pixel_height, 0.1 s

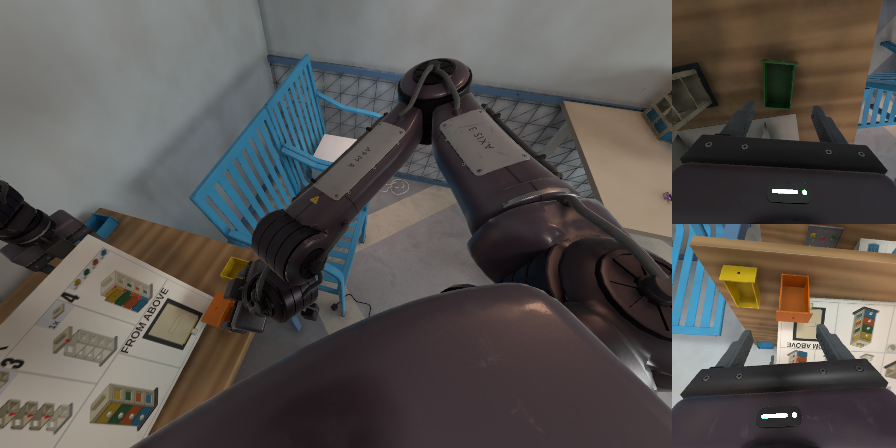R -195 493 155, -62 76 18, -16 10 -98, 88. L -563 523 251, -1 100 0, 49 0 87, 78. Base. Camera 651, 0 83 56, 100 0 0

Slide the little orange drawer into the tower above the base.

R228307151490512502500 L097271103500499499500 B500500500
